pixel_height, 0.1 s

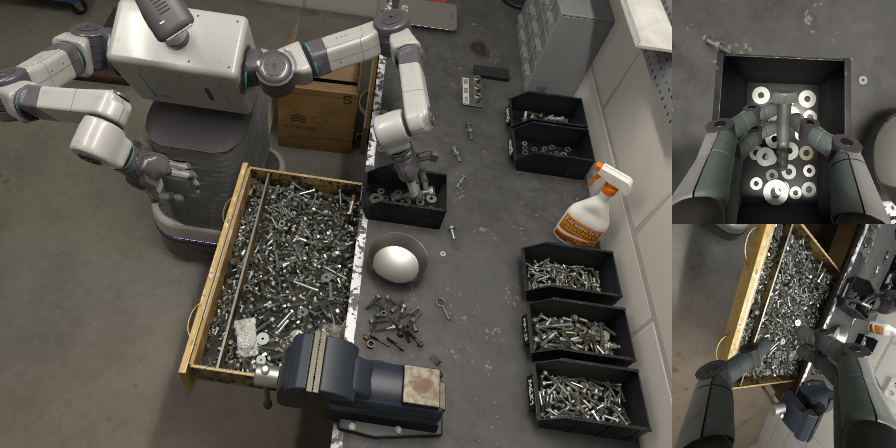R -259 951 762, 54 82 20, 77 -57 29, 27, tips 0 -23 145, 12 21 146, -12 21 146. L 311 1097 918, 48 88 -6, -14 0 -99, 10, tips 0 14 145, 12 -14 146, -12 -13 147. Camera 1297, 6 81 59, 100 -8 0

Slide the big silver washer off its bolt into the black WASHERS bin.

R184191346500500500501t500500500i500500500m500500500 L420189210501500508490t500478489i500516493m500519491
